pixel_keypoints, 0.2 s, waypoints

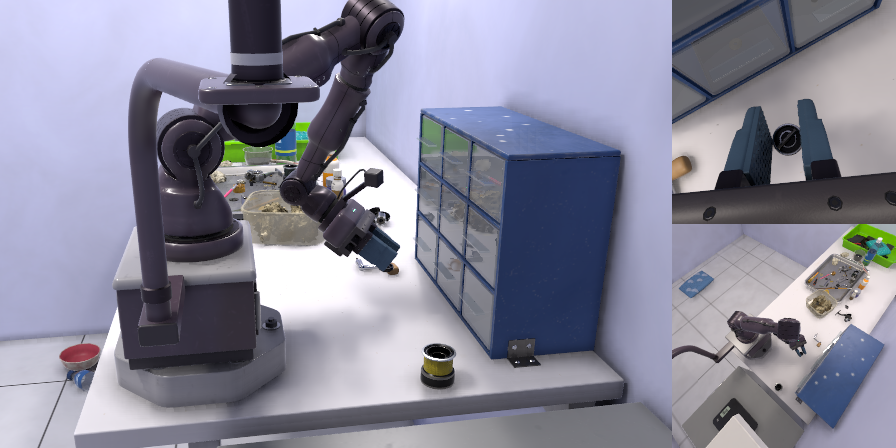R 83 50 1077, 80 60 1, -22 31 -92, 24. Camera 487, 0 -95 -32

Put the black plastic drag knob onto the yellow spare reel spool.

R501489466561559441557566462
